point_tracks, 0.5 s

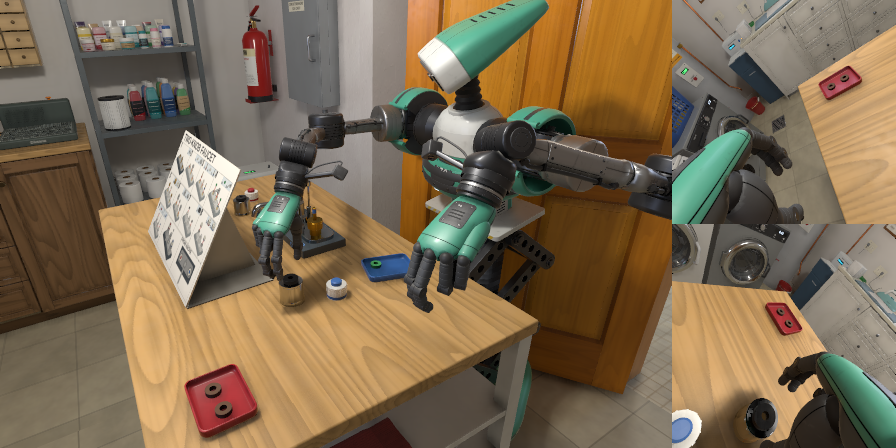R -97 78 851, 6 91 42, -44 40 -80, 64, tips 15 7 124, 24 86 126, 6 86 125, -10 40 66, -22 39 60. L 139 95 600, 3 90 43, 75 -30 59, 40, tips 14 -19 124, 24 -74 125, 7 -74 125, -10 -40 66, -21 -39 59. Base. Camera 519, -3 -90 -43
0: (279.1, 206.2, 0.801)
1: (296.7, 252.6, 0.885)
2: (273.9, 272.6, 0.818)
3: (0.015, 0.007, 0.124)
4: (0.024, 0.086, 0.126)
5: (0.006, 0.086, 0.125)
6: (-0.010, 0.040, 0.066)
7: (-0.022, 0.039, 0.060)
10: (441.5, 212.5, 0.548)
11: (447.5, 282.7, 0.618)
12: (421.2, 299.9, 0.582)
13: (0.014, -0.019, 0.124)
14: (0.024, -0.074, 0.125)
15: (0.007, -0.074, 0.125)
16: (-0.010, -0.040, 0.066)
17: (-0.021, -0.039, 0.059)
base: (0.000, 0.000, 0.000)

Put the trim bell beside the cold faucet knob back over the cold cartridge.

0: (282.9, 225.6, 0.820)
1: (298.9, 270.0, 0.901)
2: (278.6, 289.2, 0.839)
3: (0.015, 0.013, 0.124)
4: (0.024, 0.081, 0.126)
5: (0.006, 0.081, 0.125)
6: (-0.010, 0.040, 0.065)
7: (-0.021, 0.039, 0.060)
10: (441.5, 212.7, 0.548)
11: (447.6, 282.9, 0.618)
12: (421.2, 300.1, 0.582)
13: (0.015, -0.019, 0.124)
14: (0.024, -0.075, 0.125)
16: (-0.010, -0.041, 0.065)
17: (-0.022, -0.040, 0.059)
